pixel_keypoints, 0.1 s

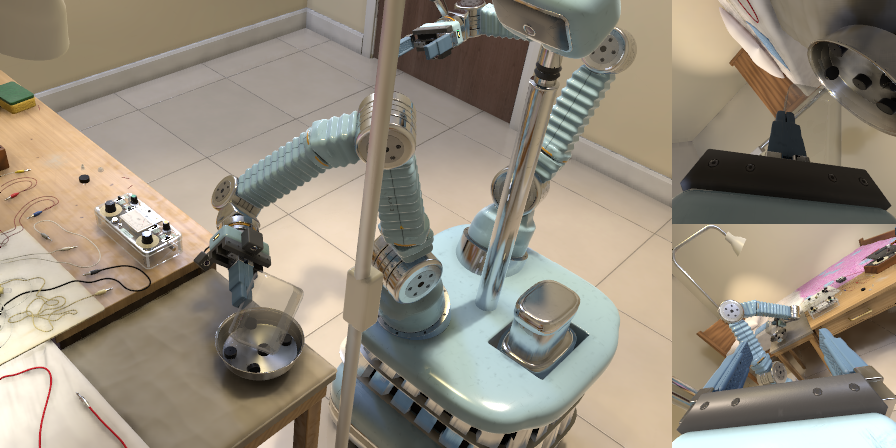R 157 -362 1577, -67 48 -57, -70 -13 71, 94. L -152 119 1207, 12 73 -68, 75 38 54, 0. Camera 1568, 7 -78 -62

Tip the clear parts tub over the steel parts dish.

R606214500594241500553244500 L413519483415613491407608492
